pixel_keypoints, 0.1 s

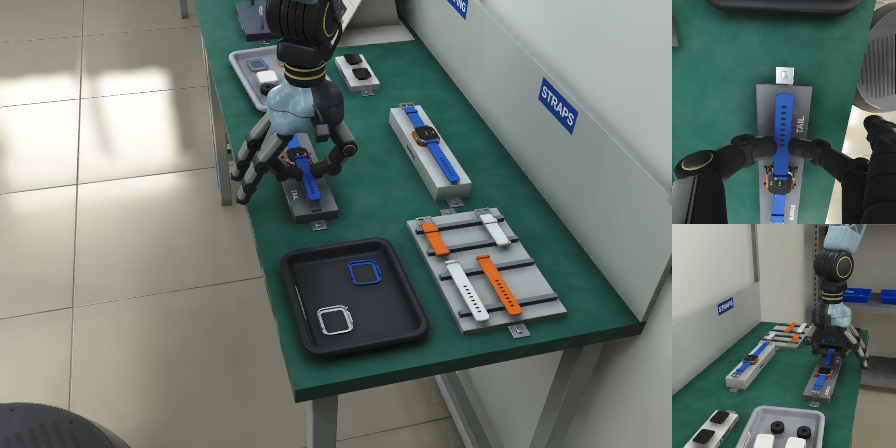R -48 -77 1132, -2 76 64, -97 14 -20, 11, tips 0 -20 158, 30 105 171, 0 15 160, -30 106 170. Camera 712, 2 -76 -64

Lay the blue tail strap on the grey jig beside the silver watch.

R469333501476427500464430502t500502499i500500500m500497499r500500500
